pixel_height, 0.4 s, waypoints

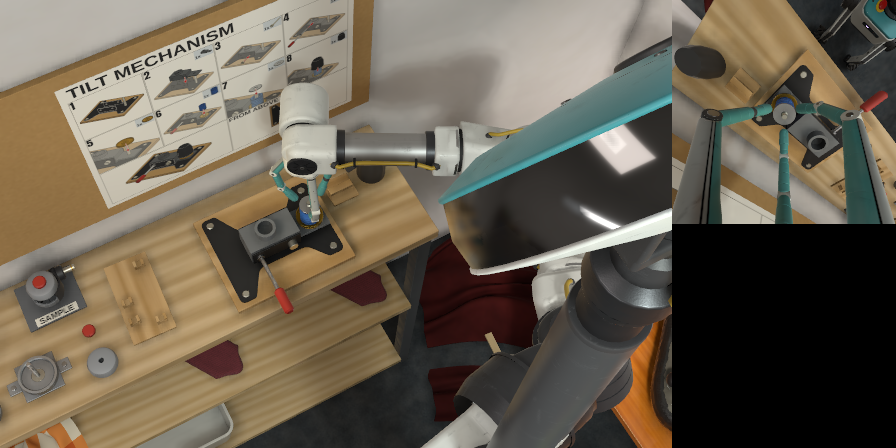R -52 1515 831, 0 100 0, -73 0 -68, 42, tips 0 -28 199, 24 14 199, -24 13 199. Base. Camera 1610, 0 89 46, 100 0 0

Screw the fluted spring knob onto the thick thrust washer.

R332174112500500500519t500489500i510506500m490506500 B500500500
